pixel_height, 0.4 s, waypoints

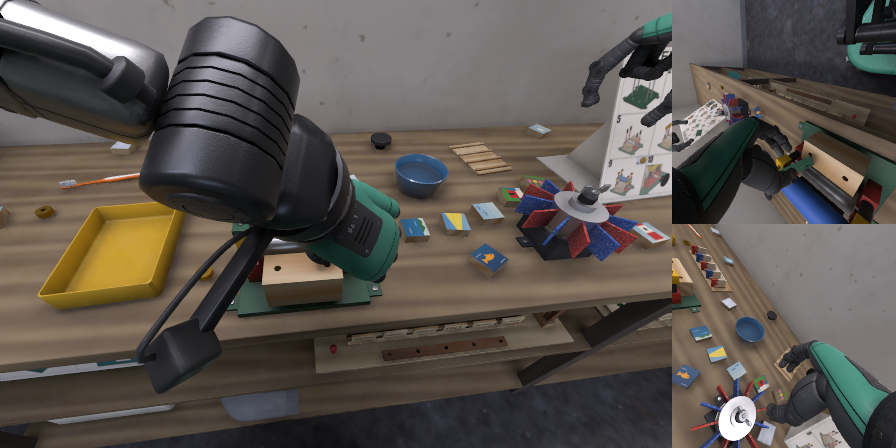R 400 150 387, 0 100 0, -53 0 85, 57, tips 15 11 125, 24 82 126, 6 83 126, -10 40 66, -21 40 59. L 3 250 206, -21 73 65, -90 -41 16, 25, tips 15 -27 125, 24 -67 126, 6 -67 125, -10 -40 66, -21 -39 60. Base. Head -7 36. Camera 394, 1 71 70, 100 -2 0

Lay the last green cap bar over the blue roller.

R620105244500500500501t500499500m500500500r500500500l500500500 L324249104500500500500t500500500i500500500m500500500r500500500l500500500 B500500500 E499500
